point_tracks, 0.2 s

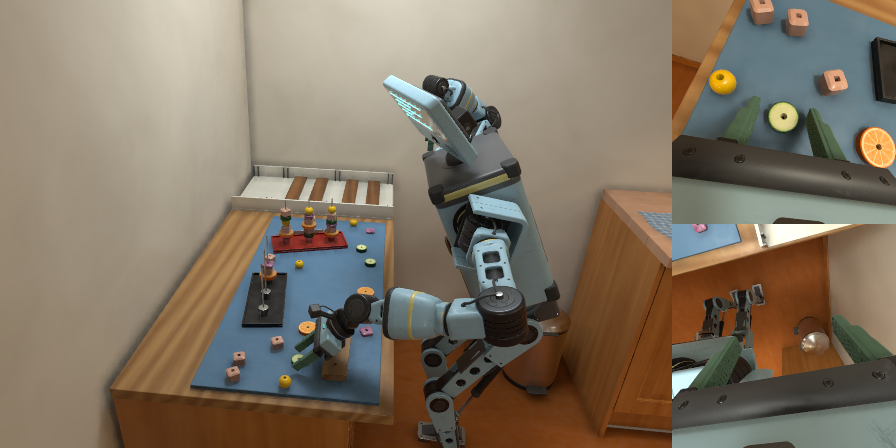R 347 -303 1895, -3 89 45, 9 -44 89, 110. L -89 322 1242, -73 60 32, 2 -45 89, 56. Base. Camera 1761, 2 -89 -45
0: (431.8, 109.7, 1.841)
1: (429.5, 147.1, 1.837)
2: (427.0, 136.6, 1.953)
10: (334.3, 328.5, 1.204)
11: (299.6, 344.6, 1.276)
12: (297.1, 365.7, 1.208)
base: (0.000, 0.000, 0.000)

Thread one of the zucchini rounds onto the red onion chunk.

0: (431.7, 109.7, 1.841)
1: (429.4, 147.1, 1.837)
2: (426.9, 136.6, 1.953)
10: (334.2, 330.8, 1.207)
11: (299.6, 346.7, 1.279)
12: (297.1, 368.0, 1.211)
